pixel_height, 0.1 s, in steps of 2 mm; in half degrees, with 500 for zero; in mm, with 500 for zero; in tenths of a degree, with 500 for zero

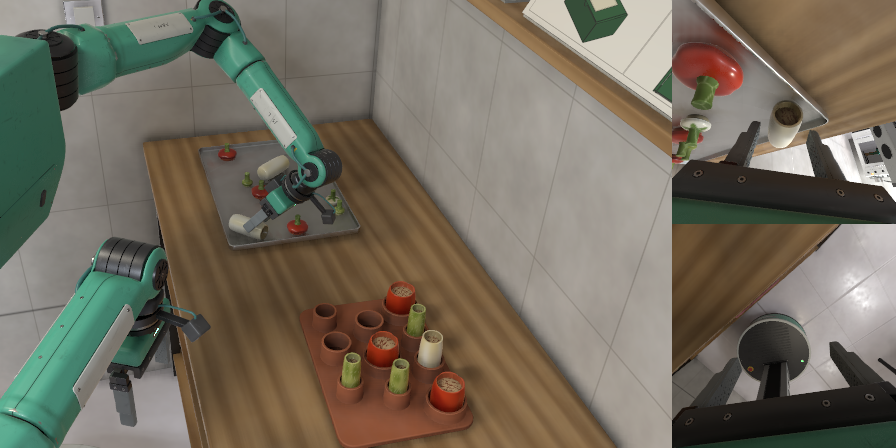R -229 814 753, 0 100 0, -19 0 -98, 110. L -125 958 1373, -63 76 16, -45 -18 -88, 58. Base. Camera 1854, 3 57 82, 100 -5 0

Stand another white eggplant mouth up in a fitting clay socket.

R145384520500500500500 L256226440500500499500 B500500500
